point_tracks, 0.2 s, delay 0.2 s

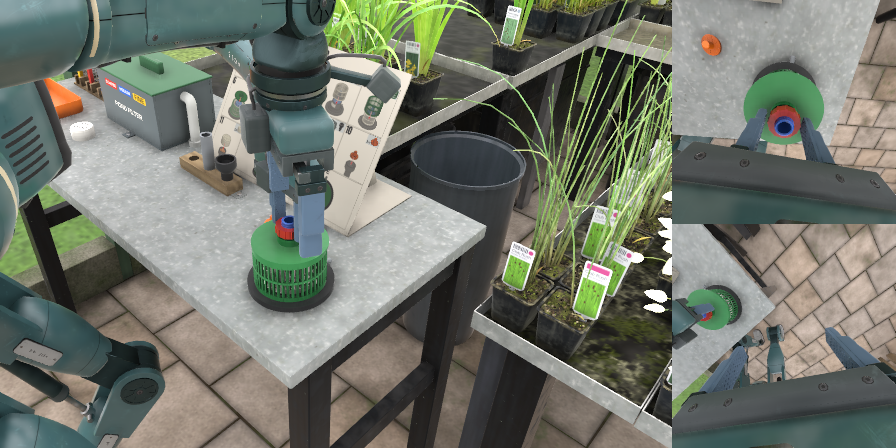R -43 -15 588, -2 81 58, 32 56 -77, 110. L -69 -1 874, -2 81 58, 62 47 -63, 48. Base. Camera 1409, 2 -81 -58
0: (290.0, 97.0, 0.518)
1: (277.0, 176.2, 0.638)
2: (310.9, 246.0, 0.538)
10: (287.1, 152.1, 0.804)
11: (302.1, 233.4, 0.852)
12: (276.3, 212.4, 0.895)
base: (0.000, 0.000, 0.000)

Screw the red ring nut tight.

0: (290.1, 97.2, 0.518)
1: (277.1, 176.3, 0.638)
2: (311.0, 246.1, 0.538)
10: (286.7, 152.0, 0.803)
11: (311.3, 223.7, 0.872)
12: (266.4, 221.3, 0.874)
